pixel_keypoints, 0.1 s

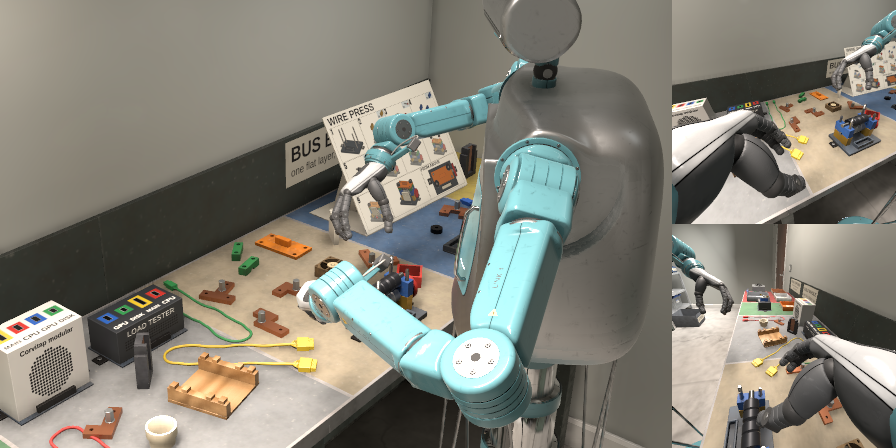R 62 11 1815, 19 97 -13, -94 14 -31, 72, tips 15 3 125, 24 90 126, 7 90 125. L 3 159 1512, 36 54 76, 77 29 -57, 44, tips 15 -17 125, 23 -77 126, 6 -76 126. Base. Camera 1002, 1 -90 -44

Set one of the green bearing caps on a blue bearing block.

R519420500552502500507512499t500500500i500500500m500500500 L473589500517653499485631501t500500500i500501500m500501500 B519480556
